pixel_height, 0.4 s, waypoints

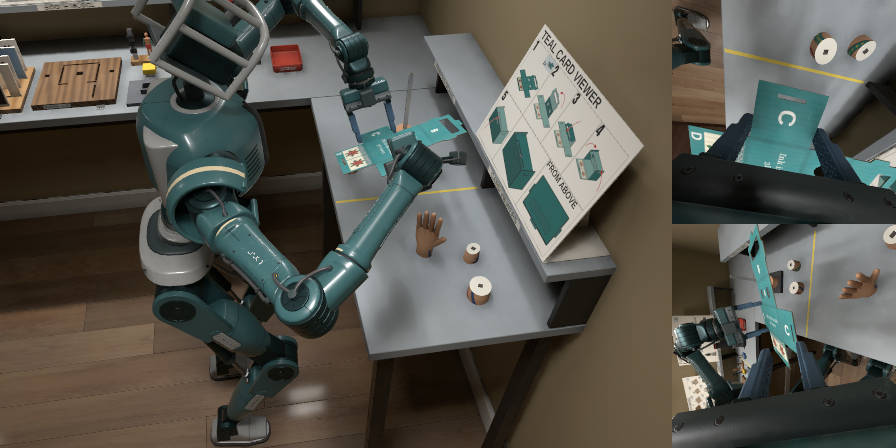R 143 794 941, -3 63 78, 35 73 -58, 31. L 108 912 1194, 30 90 -33, 94 -23 23, 76. Base. Camera 1124, 1 72 69, 100 -1 0

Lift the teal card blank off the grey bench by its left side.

R401160331500501500500 L375129219498499499490 B500500500
